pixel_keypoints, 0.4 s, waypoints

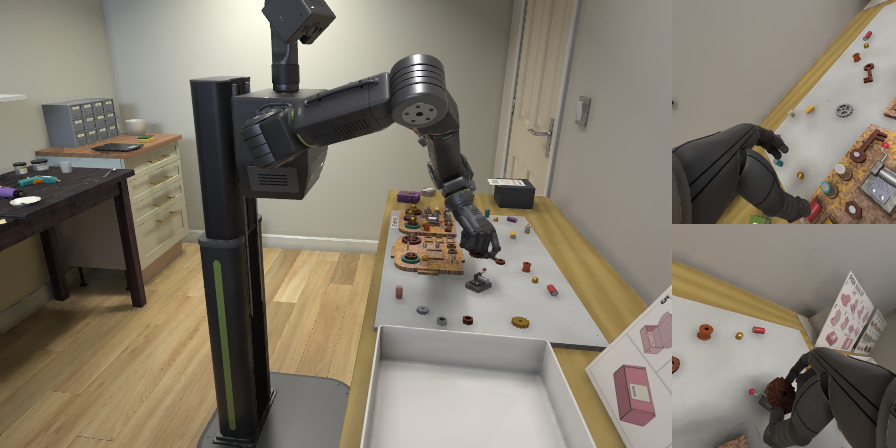R 313 71 1026, 2 94 34, 56 28 -78, 20, tips 14 17 91, 14 61 92, 5 38 53, -9 35 47, -18 35 43. L 350 -121 1387, 0 94 35, -95 -12 30, 58, tips 13 -4 105, 20 -75 106, 5 -75 106, -8 -33 55, -18 -33 49. Base. Camera 1314, 0 -94 -35

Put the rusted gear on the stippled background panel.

R584449616576517605584521620t500507498i501492497m500500500r500500500l500500500 L619378500t500500500i501500500m500500500r500500500l501500499
